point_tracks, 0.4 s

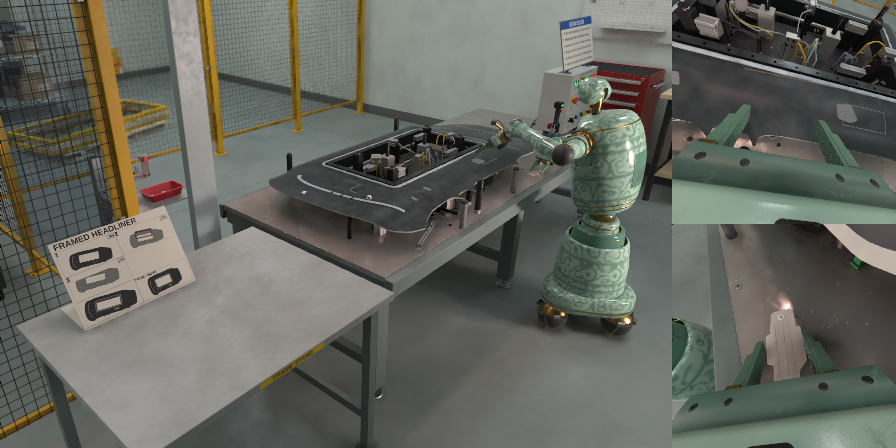R 1193 -316 3252, -61 78 -12, -60 -36 71, 52. L 722 -369 2687, -55 35 75, 68 -34 65, 90. Base. Camera 1872, 0 -90 -44
0: (547.3, 154.3, 3.266)
1: (541.1, 171.6, 3.226)
2: (530.7, 168.0, 3.278)
10: (501.4, 136.3, 2.597)
11: (487.8, 145.1, 2.723)
12: (476.5, 150.7, 2.651)
base: (0.000, 0.000, 0.000)

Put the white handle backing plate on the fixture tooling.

0: (552.9, 147.4, 3.227)
1: (546.0, 164.5, 3.191)
2: (536.8, 161.5, 3.235)
10: (501.6, 136.3, 2.596)
11: (487.9, 145.1, 2.722)
12: (476.7, 150.6, 2.650)
base: (0.000, 0.000, -0.001)
